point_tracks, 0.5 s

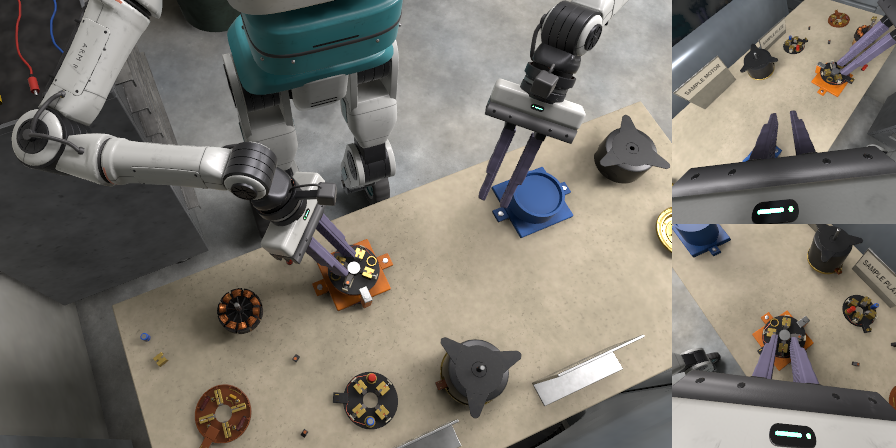R 11 60 915, 48 50 72, -37 86 -35, 24. L 251 -46 871, -25 84 48, -93 -35 12, 24. Base. Camera 1788, 1 -37 -93
0: (304.0, 222.8, 0.828)
1: (346.5, 247.8, 0.922)
2: (336.7, 271.1, 0.907)
10: (526.6, 123.1, 0.813)
11: (481.1, 188.8, 0.873)
12: (507.7, 198.4, 0.868)
base: (0.000, 0.000, 0.000)

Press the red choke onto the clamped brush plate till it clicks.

0: (289.6, 214.7, 0.789)
1: (335.8, 245.5, 0.881)
2: (317.7, 273.0, 0.863)
10: (517.6, 124.6, 0.811)
11: (471.2, 189.9, 0.872)
12: (501.6, 200.6, 0.866)
